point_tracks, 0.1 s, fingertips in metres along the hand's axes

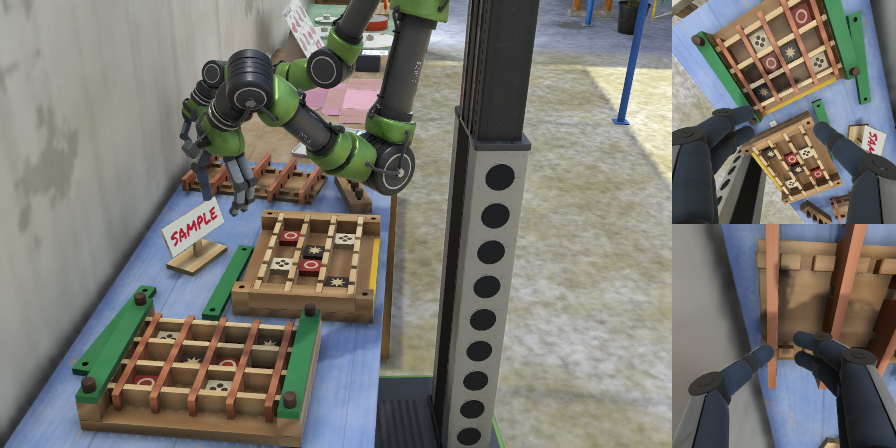R -389 -216 2132, 1 89 45, 99 4 -10, 19, tips 0 -19 145, 12 18 147, -12 18 147. L -197 -44 1281, -4 89 45, -79 -30 54, 59, tips 0 39 146, 12 -38 147, -12 -38 147. Base. Camera 914, 1 -88 -47
0: (196.7, 108.3, 2.078)
1: (193.8, 148.0, 2.134)
2: (207.1, 148.4, 2.130)
3 thumb: (0.000, -0.019, 0.145)
4 index: (0.012, 0.018, 0.147)
5 middle: (-0.012, 0.018, 0.147)
10: (219.5, 132.4, 1.227)
11: (206.1, 191.4, 1.303)
12: (238.2, 204.4, 1.260)
13 thumb: (0.000, 0.039, 0.146)
14 index: (0.012, -0.038, 0.147)
15 middle: (-0.012, -0.038, 0.147)
base: (0.000, 0.000, 0.000)

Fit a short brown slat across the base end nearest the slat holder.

0: (195.0, 113.4, 2.108)
1: (192.4, 151.8, 2.168)
2: (205.0, 153.0, 2.160)
3 thumb: (0.000, -0.018, 0.145)
4 index: (0.012, 0.018, 0.146)
5 middle: (-0.012, 0.017, 0.147)
10: (219.3, 132.4, 1.227)
11: (205.9, 191.3, 1.303)
12: (238.2, 204.4, 1.260)
14 index: (0.012, -0.039, 0.147)
15 middle: (-0.012, -0.039, 0.147)
